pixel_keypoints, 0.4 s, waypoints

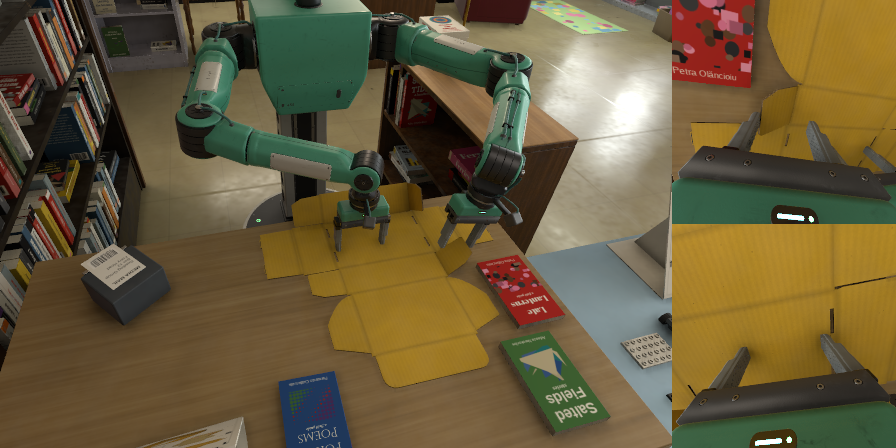R 59 44 1045, -2 74 67, -97 15 -20, 100. L 277 40 984, -23 75 62, -94 -1 -34, 66. Base. Camera 750, 3 -74 -67

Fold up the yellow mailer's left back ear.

R525478514546528515497540513 L641465501602526499629527499 B500500500
